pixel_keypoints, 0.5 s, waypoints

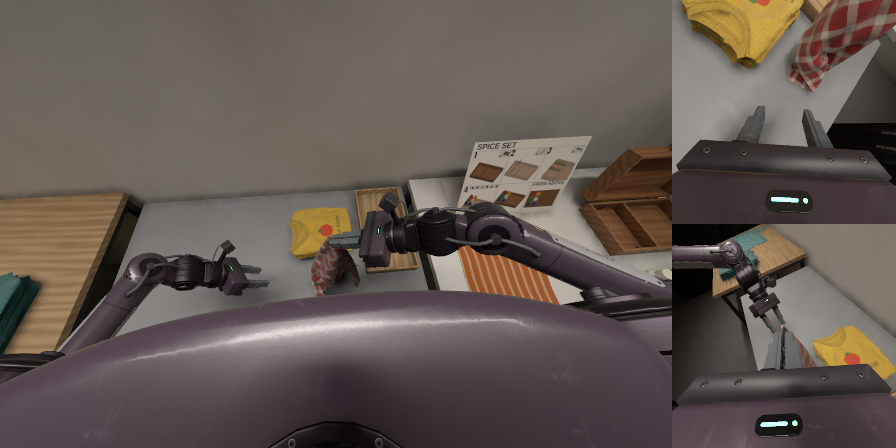R 1 38 499, -87 11 48, 24 -77 60, 3. L -236 165 699, 59 23 78, 60 52 -61, 51. Base. Head -6 62. Camera 1614, 0 -47 -88

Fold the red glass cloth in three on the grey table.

R550519496496533493499517501 L386575499428590499419567499 B485581500
